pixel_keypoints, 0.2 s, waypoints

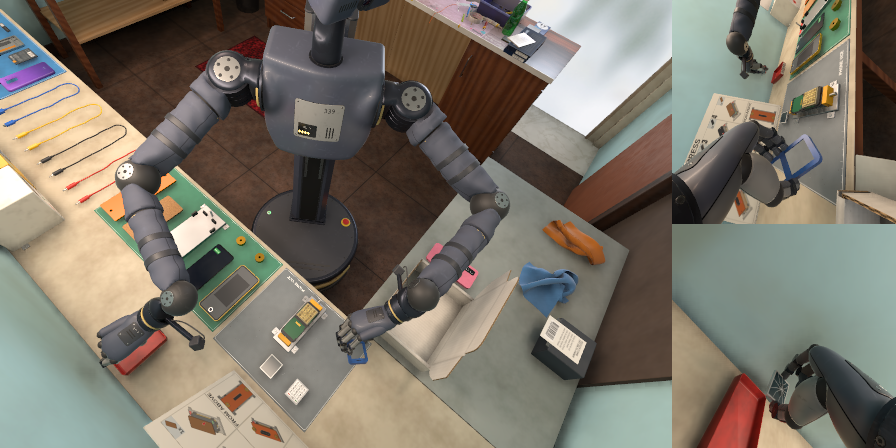R -495 287 767, -62 36 69, -53 46 -71, 22, tips 15 22 124, 15 72 125, 6 45 63, -10 43 56, -22 42 51. L 50 294 856, -22 78 58, 97 9 25, 42, tips 15 -19 124, 21 -76 126, 4 -76 126, -13 -75 121, -27 -71 109. Base. Camera 958, 13 -48 -87

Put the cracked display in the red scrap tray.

R292684535288684524277696539t501507499i501493499m500500500r500500500l500500500 L531626500527671498510671502t503460485i500525494m500515495r500505500l500500500 B500500500
